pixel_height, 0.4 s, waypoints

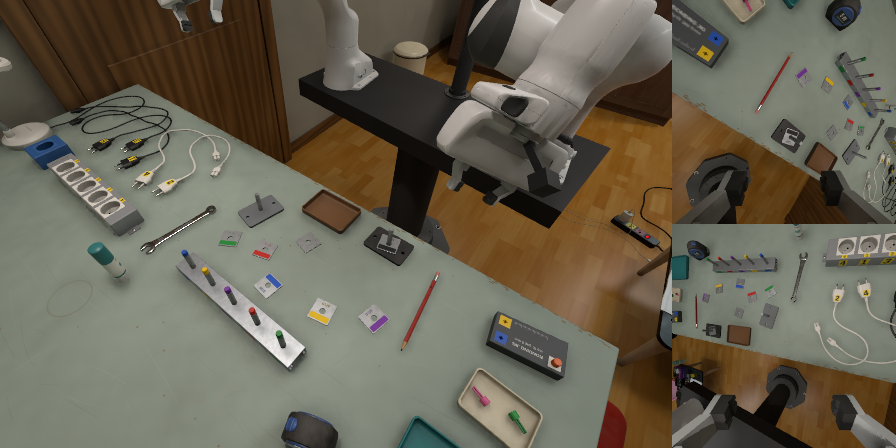R -259 209 691, 8 90 -44, -82 31 49, 80. L 214 350 370, -43 86 -27, -89 -45 -1, 61. Camera 539, -1 76 65, 100 1 0

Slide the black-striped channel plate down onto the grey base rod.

R199019330 L447196163489511488500
